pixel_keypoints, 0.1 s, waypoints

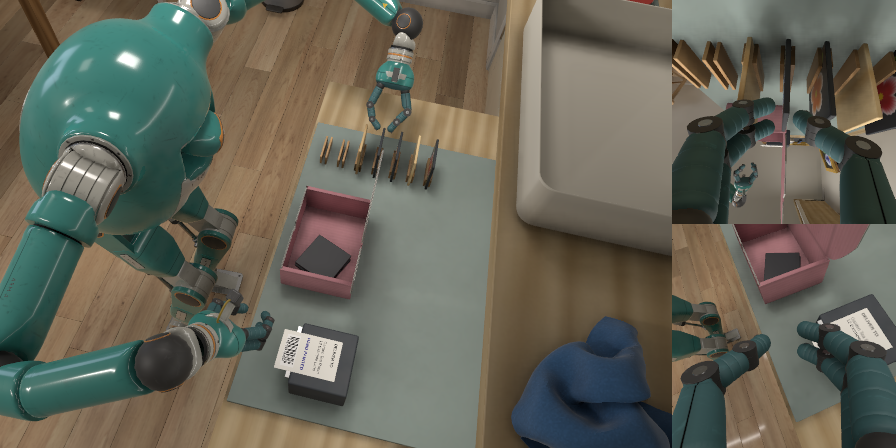R -146 158 883, 32 -9 94, 84 49 -24, 24, tips 0 -21 145, 12 20 147, -12 20 147. L 118 -241 1244, -20 95 23, 97 22 -6, 16, tips 0 17 145, 12 -16 147, -12 -16 147. Base. Camera 1828, 7 -52 -85

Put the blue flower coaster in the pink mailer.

R377665499406626499424644500t500500500i500500500m500500500 L557283502554360502538355503t500500500i500500500m500500500 B500499500
